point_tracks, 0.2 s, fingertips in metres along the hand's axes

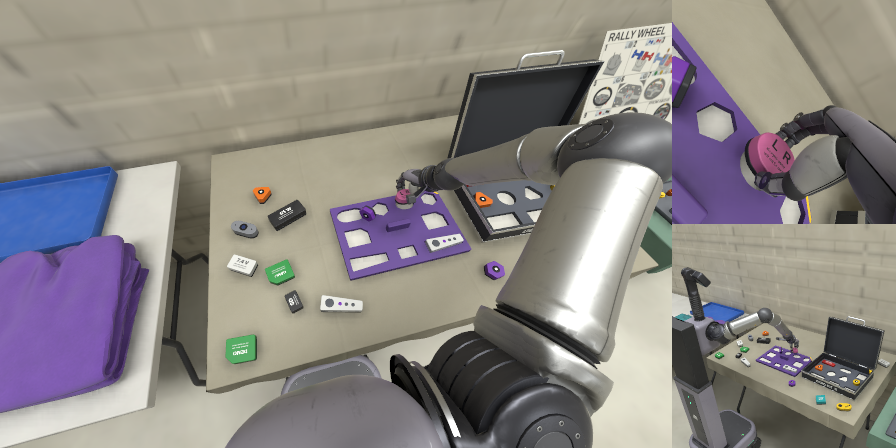R 205 -86 758, -1 54 84, -35 -79 51, 36, tips 13 15 104, 20 63 105, 5 63 106, -8 36 47. Base. Head -14 57. Camera 663, 0 -54 -84
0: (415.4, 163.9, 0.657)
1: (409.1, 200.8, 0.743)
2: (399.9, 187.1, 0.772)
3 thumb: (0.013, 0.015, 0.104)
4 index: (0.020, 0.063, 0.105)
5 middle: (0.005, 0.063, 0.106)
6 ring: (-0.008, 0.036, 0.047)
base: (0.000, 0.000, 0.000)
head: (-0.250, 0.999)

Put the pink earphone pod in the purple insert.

0: (417.1, 168.2, 0.683)
1: (409.3, 201.4, 0.774)
2: (403.9, 191.2, 0.795)
3 thumb: (0.014, 0.032, 0.100)
4 index: (0.019, 0.054, 0.103)
5 middle: (0.005, 0.053, 0.103)
